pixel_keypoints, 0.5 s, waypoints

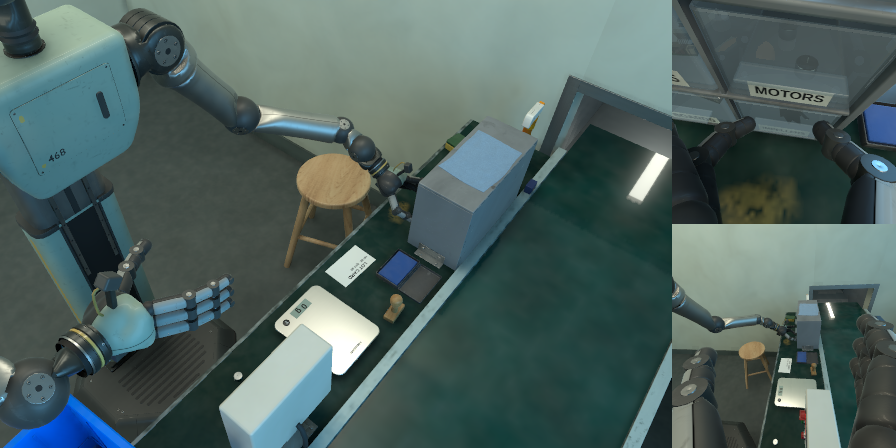R -214 65 784, 52 -52 67, 85 41 -34, 126, tips 0 -75 145, 23 74 147, 0 74 147, -23 74 147. L 230 -40 1610, 68 72 14, -56 62 -55, 54, tips 0 37 145, 23 -102 129, 0 -35 146, -23 -103 129. Camera 1253, 3 -65 -76

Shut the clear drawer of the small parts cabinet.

R279653500 L539421495560479499571459494t500495500i500500500m500506500r500500500
